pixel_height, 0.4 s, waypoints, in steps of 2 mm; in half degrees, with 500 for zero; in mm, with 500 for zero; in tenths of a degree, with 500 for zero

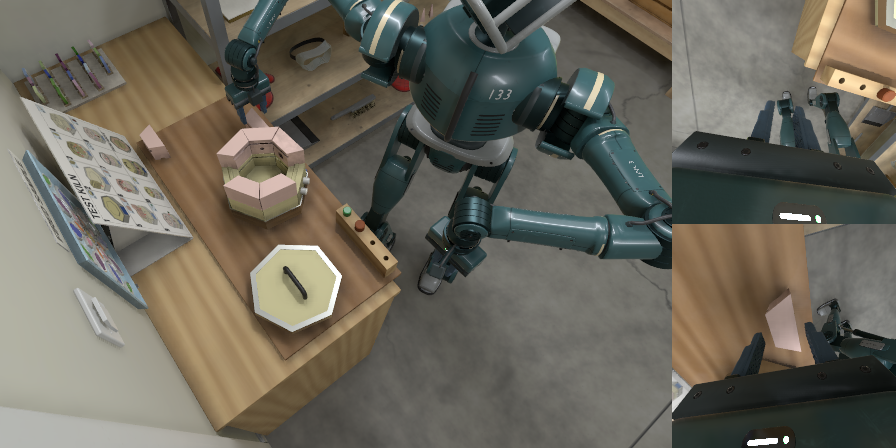R -218 976 851, 0 100 0, 79 0 62, 56. L 246 880 356, 0 100 -1, -64 0 77, 27. Base. Camera 1872, 1 89 46, 100 -2 0

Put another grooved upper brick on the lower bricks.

R254122429500501501500 L443264496 B500500500
